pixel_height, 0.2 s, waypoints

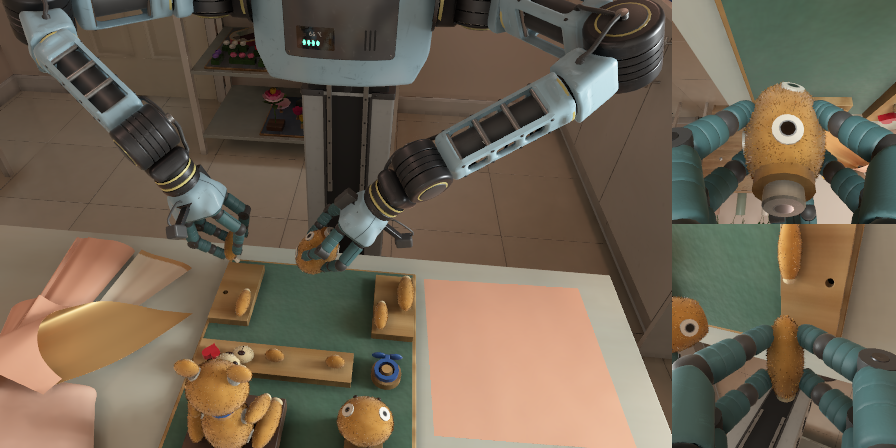R -169 564 600, 39 92 6, -92 38 10, 12, tips 19 -13 130, 19 15 131, -19 16 131, -19 -15 131. L -25 573 591, -65 75 8, -12 0 -99, 33, tips 20 24 129, 19 -26 131, -19 -24 130, -19 26 130. Base. Camera 676, 0 66 75, 100 0 0

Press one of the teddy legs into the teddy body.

R260217147505497430489t500521489i500465477m500464477r500536477 L323238112503499531486t499479491i500536483m500534484r500464483 B501500500
